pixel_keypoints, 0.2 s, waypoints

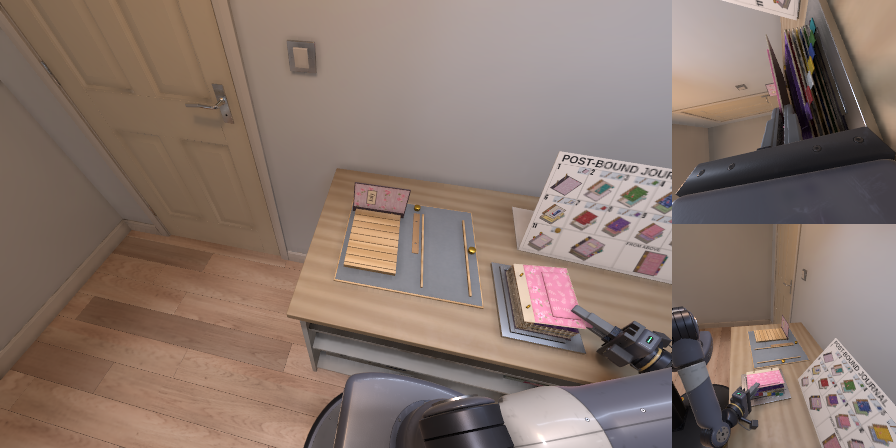R 570 209 671, -59 -54 61, 17 65 74, 6. Base. Camera 732, 0 -64 -77

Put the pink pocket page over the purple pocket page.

R801692500743625492735636508 B500500500
